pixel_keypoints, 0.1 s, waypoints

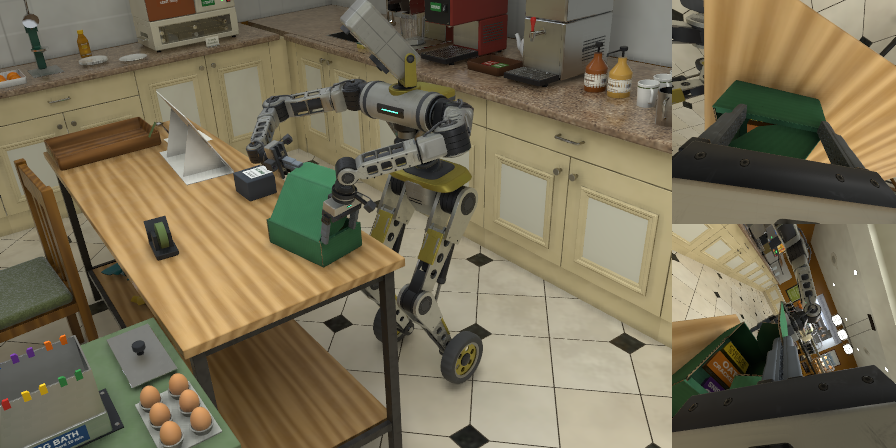R -114 -177 2010, 70 28 -66, -25 -77 -59, 2. L 8 22 1871, -10 78 62, -71 38 -60, 100. Base. Camera 1781, -8 -88 -46

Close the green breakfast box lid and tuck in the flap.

R438407504463423503463417507 L506468505487531503518505505 B500500499
